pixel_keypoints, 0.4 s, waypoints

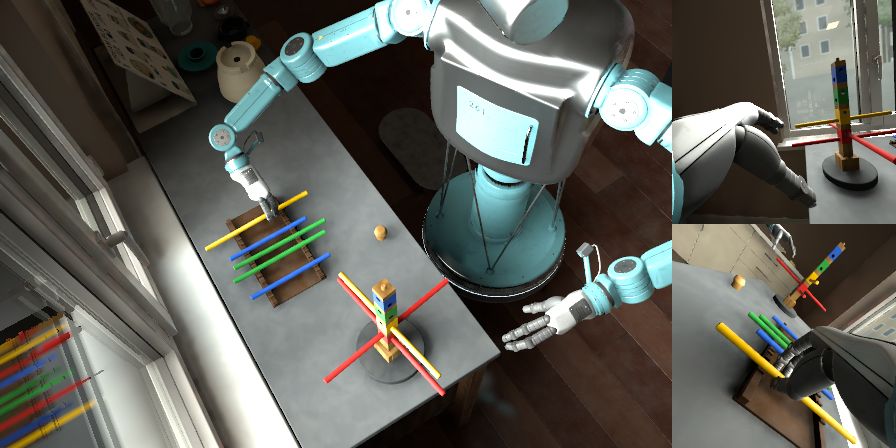R -171 -32 1622, 24 67 70, 46 56 -69, 7, tips 15 36 124, 24 58 125, 6 58 125. L 361 197 1232, -68 32 66, 53 -41 74, 96, tips 15 12 123, 21 -106 124, 4 -106 125. Base. Camera 2094, -11 -49 -86

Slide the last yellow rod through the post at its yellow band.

R426410459439460460442466462t501512496i499493497m500496498 L738627500t500500500i500500500m500500500 B500501500
